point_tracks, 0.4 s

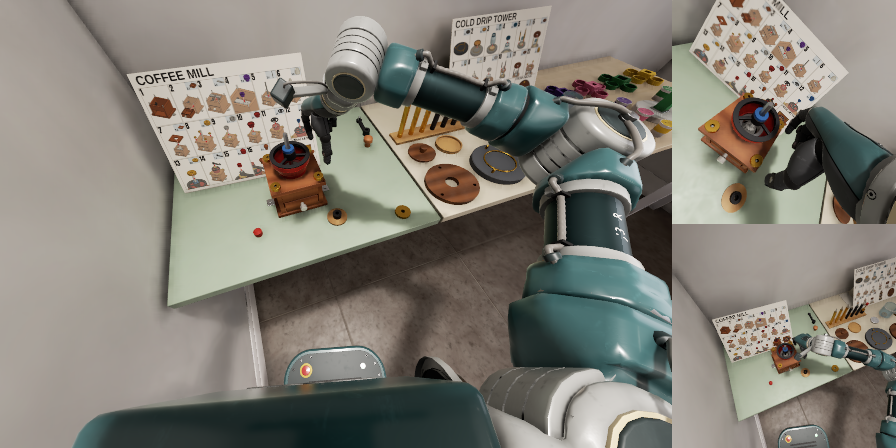R -41 -176 505, -3 56 83, -47 -74 48, 48, tips 15 1 124, 15 85 119, 6 43 74, -10 40 66, -21 39 59. Base. Camera 518, 0 -54 -84
0: (314.0, 88.9, 0.405)
1: (323.5, 153.9, 0.488)
2: (310.4, 136.8, 0.521)
3: (0.015, 0.001, 0.124)
4: (0.015, 0.085, 0.119)
5: (0.006, 0.043, 0.074)
6: (-0.010, 0.040, 0.066)
7: (-0.021, 0.039, 0.059)
base: (0.000, 0.000, 0.000)

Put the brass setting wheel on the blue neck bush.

0: (368.0, 125.4, 0.445)
1: (361.1, 177.4, 0.532)
2: (354.7, 165.3, 0.555)
3: (0.016, 0.016, 0.116)
4: (0.016, 0.076, 0.111)
6: (-0.010, 0.041, 0.066)
7: (-0.022, 0.039, 0.059)
